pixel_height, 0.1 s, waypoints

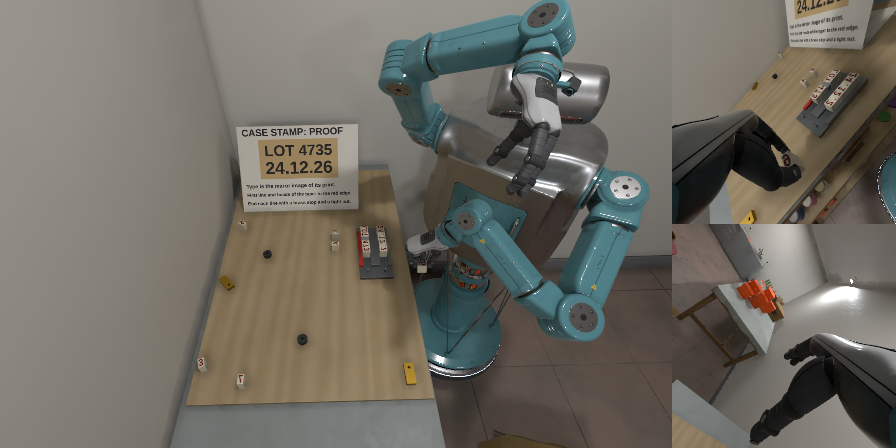R 253 341 436, -37 89 -25, -5 -29 -95, 96, tips 15 -12 123, 21 106 124, 4 106 125. L 217 766 591, 14 99 0, 98 -13 -15, 10, tips 16 -28 124, 15 -63 126, 7 -44 67. Base. Camera 925, -1 72 70, 100 1 0

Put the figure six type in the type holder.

R505171584500500500500 L391245122498485496490t500494499i501505499m500500501 B500500500
